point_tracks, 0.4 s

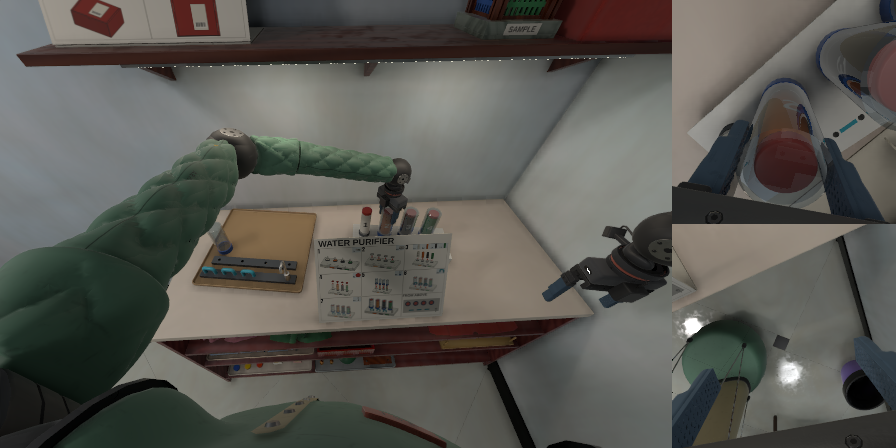R 537 165 527, 0 68 74, 99 8 -8, 110. L 203 -31 936, 0 67 74, 54 62 -57, 57. Base. Head 7 47. Camera 818, 0 -68 -74
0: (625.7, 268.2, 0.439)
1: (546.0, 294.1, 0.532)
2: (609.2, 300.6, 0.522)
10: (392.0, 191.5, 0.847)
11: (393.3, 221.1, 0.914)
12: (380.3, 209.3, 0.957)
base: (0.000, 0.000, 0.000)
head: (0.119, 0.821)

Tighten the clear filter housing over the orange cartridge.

0: (625.9, 268.2, 0.439)
1: (546.0, 294.1, 0.532)
2: (609.3, 300.6, 0.521)
10: (391.8, 191.6, 0.850)
11: (385.4, 220.5, 0.918)
12: (387.7, 209.8, 0.958)
